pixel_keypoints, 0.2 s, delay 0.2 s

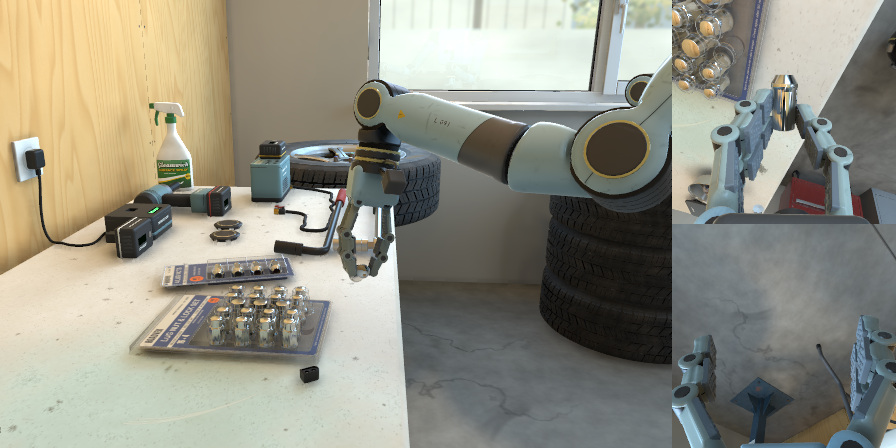R 630 -49 1197, 0 96 28, -76 18 -62, 104. L 36 64 804, -14 98 11, 98 11 18, 20. Camera 1135, 0 -96 -28

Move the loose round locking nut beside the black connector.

R800381500 L534466474524593398508588410
